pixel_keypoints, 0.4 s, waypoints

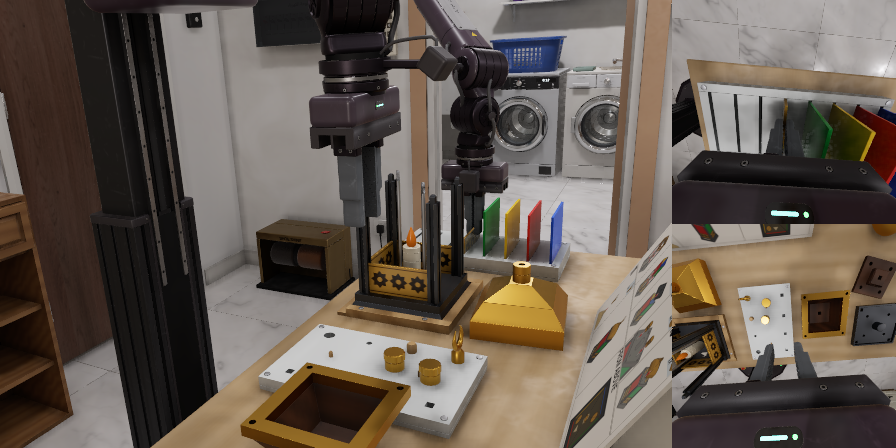R 27 -15 619, 6 95 29, -47 29 -83, 28. L 257 6 1111, 6 95 30, 88 9 -47, 3. Base. Camera 376, -6 -95 -29

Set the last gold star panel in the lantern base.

R519301500 L637402499641498500632497498 B500500500
